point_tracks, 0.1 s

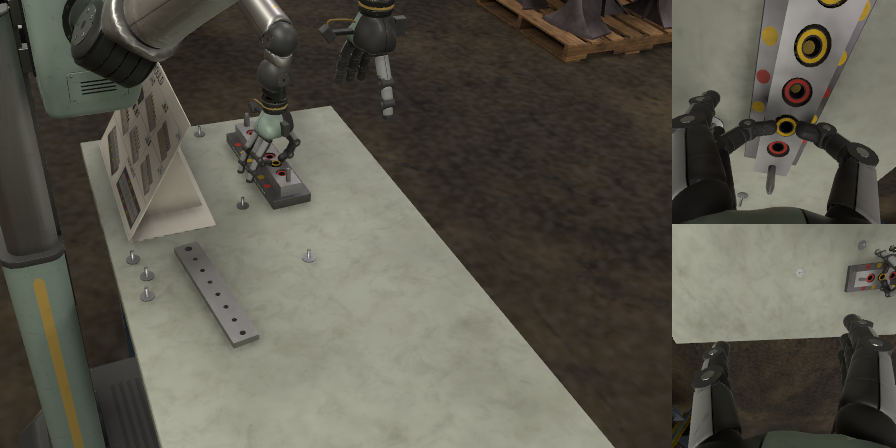R 57 -233 1294, -6 80 60, -41 -57 71, 126, tips 0 -75 145, 23 74 147, 0 74 147, -23 74 147. L -148 -145 1760, -6 80 60, 81 -32 50, 19, tips 0 21 129, 23 -78 145, 0 -15 130, -23 -81 144. Base. Camera 1008, 6 -80 -60
0: (373.2, 25.7, 1.222)
1: (386.2, 109.8, 1.242)
2: (349.5, 73.3, 1.346)
3: (0.000, -0.075, 0.145)
4: (0.023, 0.074, 0.147)
5: (0.000, 0.074, 0.147)
6: (-0.023, 0.074, 0.147)
10: (273.4, 118.3, 1.688)
11: (280.0, 160.3, 1.770)
12: (266.3, 164.7, 1.750)
13: (0.000, 0.021, 0.129)
14: (0.023, -0.078, 0.145)
15: (0.000, -0.015, 0.130)
16: (-0.023, -0.081, 0.144)
base: (0.000, 0.000, 0.000)

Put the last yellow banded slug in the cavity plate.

0: (373.3, 25.8, 1.221)
1: (386.3, 110.0, 1.242)
2: (349.6, 73.4, 1.346)
10: (273.4, 118.0, 1.688)
11: (277.4, 160.8, 1.766)
12: (269.0, 163.6, 1.754)
13: (0.000, 0.018, 0.128)
15: (0.000, -0.011, 0.128)
16: (-0.023, -0.080, 0.145)
